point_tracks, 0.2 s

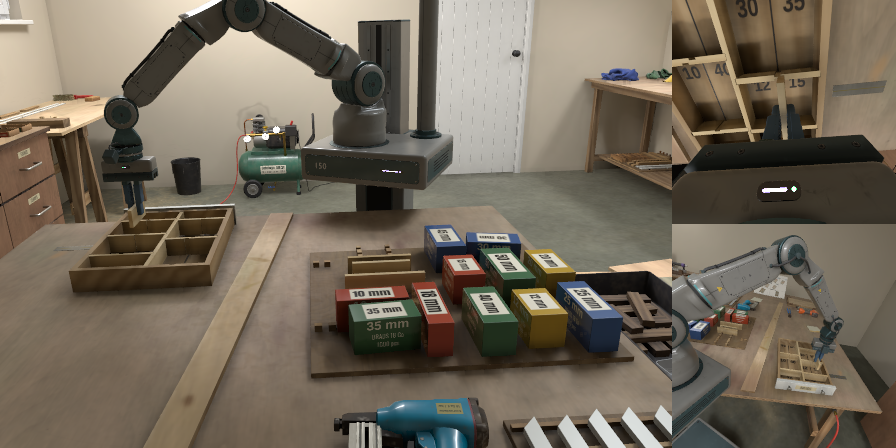R -465 -34 1300, 3 94 33, -100 4 -3, 8. Base. Camera 485, -3 -94 -34
0: (127.5, 157.8, 1.260)
1: (141.1, 208.2, 1.300)
2: (129.1, 208.6, 1.300)
base: (0.000, 0.000, 0.000)

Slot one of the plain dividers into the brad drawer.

0: (127.3, 160.8, 1.264)
1: (138.9, 211.1, 1.304)
2: (130.2, 211.3, 1.303)
